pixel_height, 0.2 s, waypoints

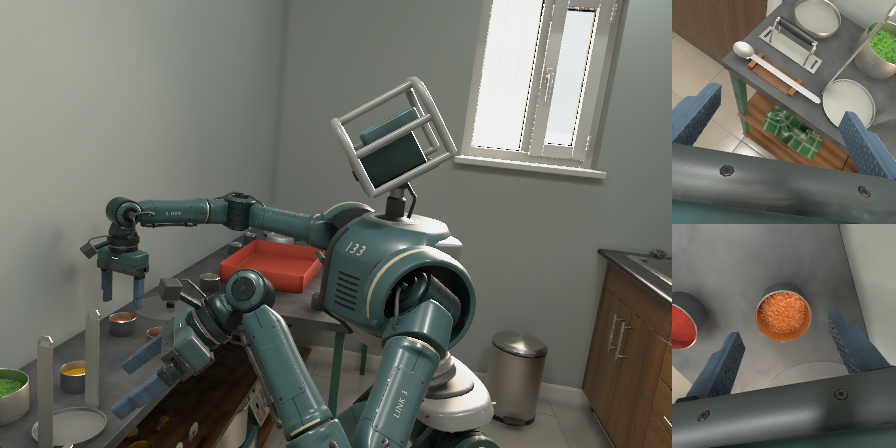R -452 463 1173, 0 100 0, -93 0 37, 78. L -251 391 679, -74 64 -21, -27 0 96, 110. Base. Camera 545, 2 20 98, 100 -10 0

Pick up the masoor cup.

R121300078500500500500 L127384154 B500500500
